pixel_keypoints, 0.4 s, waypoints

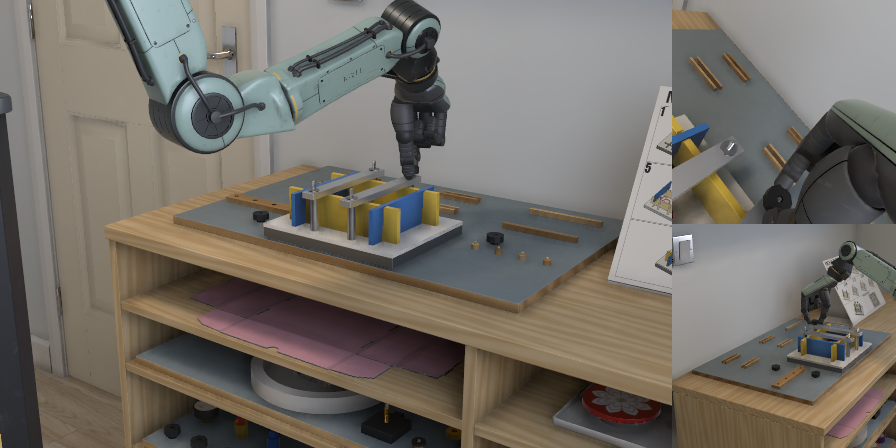R 122 -96 1516, 0 95 30, 30 -29 91, 9, tips 18 35 148, 21 74 150, 8 54 75, -13 52 68. Base. Camera 495, 0 -95 -31

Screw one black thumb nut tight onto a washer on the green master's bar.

R576301500571412503577408496t508526491i505475491m500500500r500499500 B500500500
